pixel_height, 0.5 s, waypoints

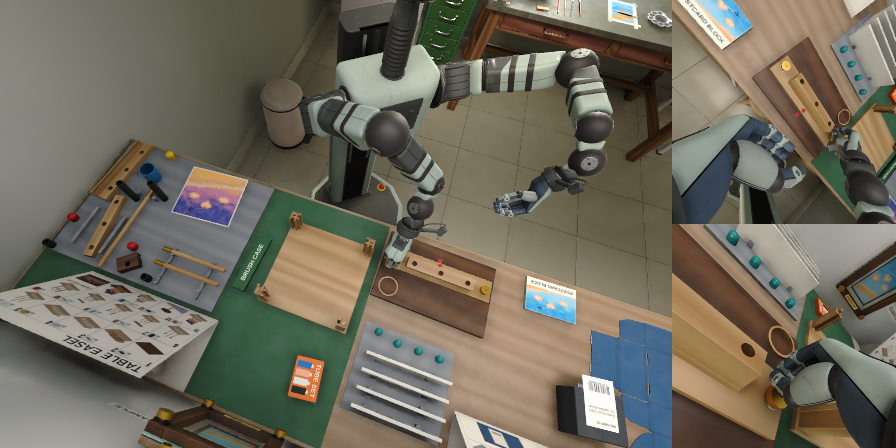R 210 922 307, 1 100 0, -53 1 -85, 0, tips 20 43 98, 18 48 104, 5 47 103, -9 36 47. L 448 718 391, -96 27 -1, -26 -91 32, 20, tips 12 -23 105, 18 -55 105, 3 -55 105, -10 -56 102. Base. Camera 962, 3 91 42, 100 -3 0

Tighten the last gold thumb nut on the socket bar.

R395259045500500500500t494500501i500494499m500497499r500500501 L499204244500500500499t500500500i500500500m500501500r500500500 B500500500
